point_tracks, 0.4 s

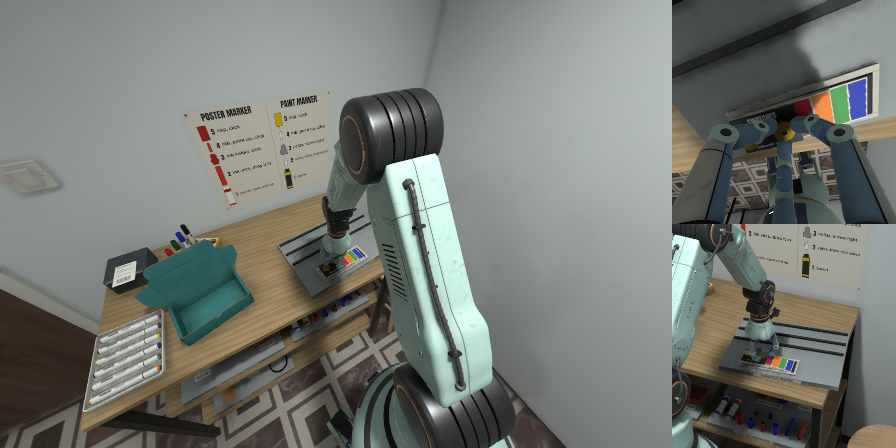R 3 132 797, 0 71 70, 97 16 -17, 18, tips 0 -17 145, 16 8 145, -14 9 146. Base. Camera 713, 0 -71 -70
0: (336.0, 237.6, 0.712)
1: (330.8, 259.1, 0.800)
2: (341.2, 261.1, 0.794)
3: (0.000, -0.017, 0.145)
4: (0.016, 0.008, 0.145)
5: (-0.014, 0.009, 0.146)
base: (0.000, 0.000, 0.000)

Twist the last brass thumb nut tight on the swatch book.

0: (336.1, 237.5, 0.712)
1: (333.0, 259.1, 0.799)
2: (339.0, 260.9, 0.794)
3: (0.000, 0.002, 0.135)
4: (-0.012, -0.003, 0.128)
5: (0.008, -0.009, 0.129)
